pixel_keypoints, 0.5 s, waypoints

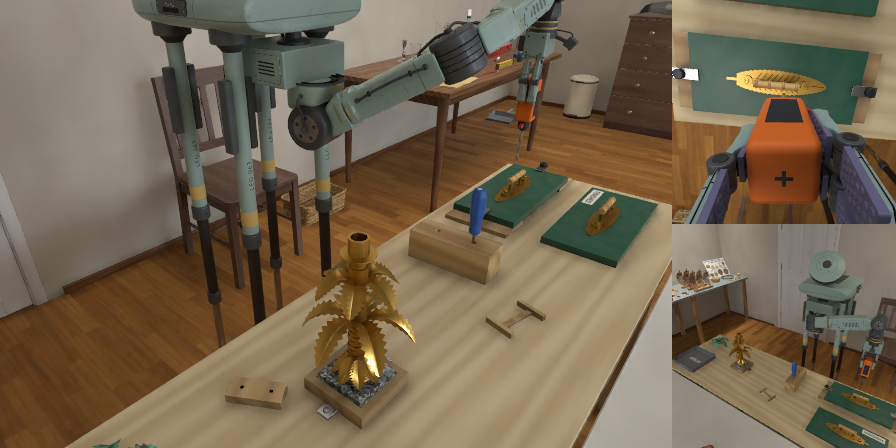R 497 -336 1229, 0 88 48, -60 38 -71, 41. Base. Camera 1367, -1 -88 -48

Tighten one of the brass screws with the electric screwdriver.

R709247555703314549698320556 B500500500
